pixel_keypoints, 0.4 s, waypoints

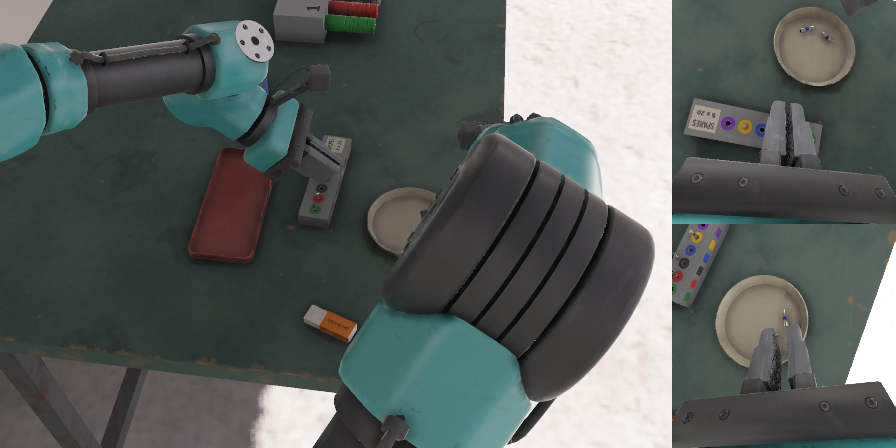R 137 -8 958, -22 -9 97, 94 -29 19, 11. L -15 -74 1005, 75 49 44, -15 78 -61, 4. Camera 804, -3 -62 -78

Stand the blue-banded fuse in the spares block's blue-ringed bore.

R629482544584476540606467539 L415347508486430509489413506
